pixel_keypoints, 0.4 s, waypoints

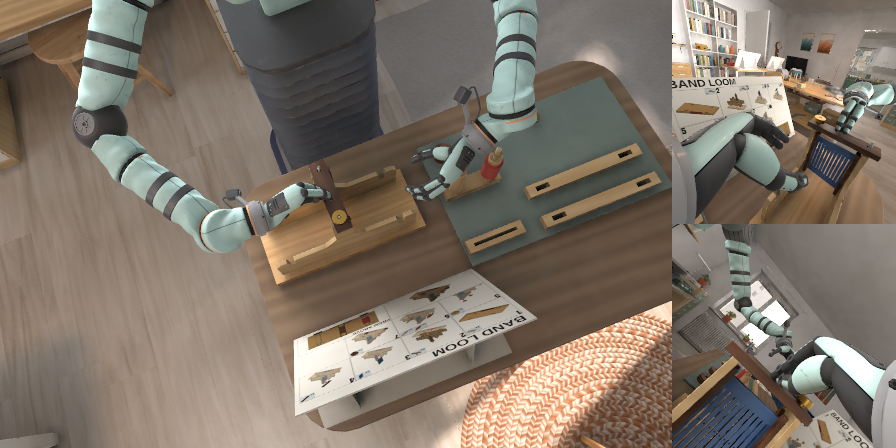R -26 -53 958, 74 -5 67, 57 -48 -67, 0, tips 11 44 102, 19 44 106, 2 47 108. L 145 -92 936, -75 10 65, 14 -94 30, 46, tips 13 -10 105, 18 -69 106, 3 -69 105. Base. Camera 1117, -10 -30 -95

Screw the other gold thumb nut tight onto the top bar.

R436461511484464512490456513t503498501i500494498m501490497 L679347512628357530625397533t500498500i500503500m500503500 B500500500
